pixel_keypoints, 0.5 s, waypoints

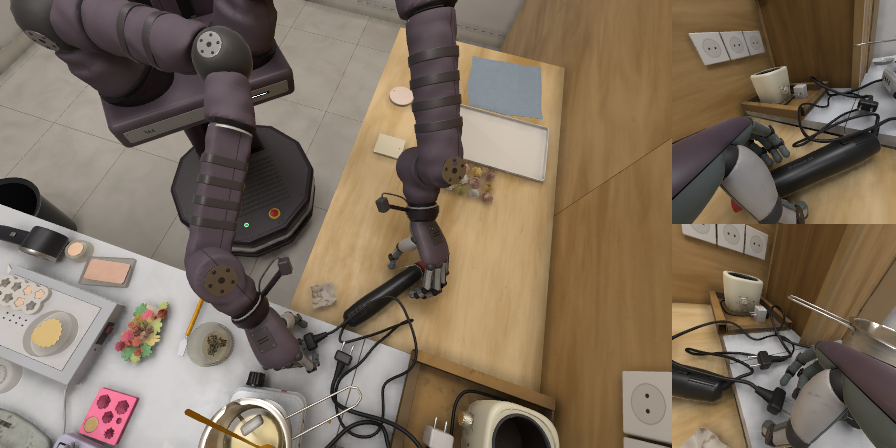R -55 232 643, 34 33 88, 39 80 -46, 32, tips 15 9 140, 15 75 140, 6 35 80, -9 32 70, -22 31 63. L 149 119 714, -27 67 69, -54 -70 47, 62, tips 15 -3 140, 21 -80 140, 4 -81 140, -12 -81 136, -27 -84 121. Camera 705, 2 -40 -92

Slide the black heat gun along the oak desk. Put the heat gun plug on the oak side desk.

R442670504468657500475686507t500511500i500489500m501500500r500500501l500500500 L591529503556562498576598507t500488500i500512500m500512500r500512500l500512500
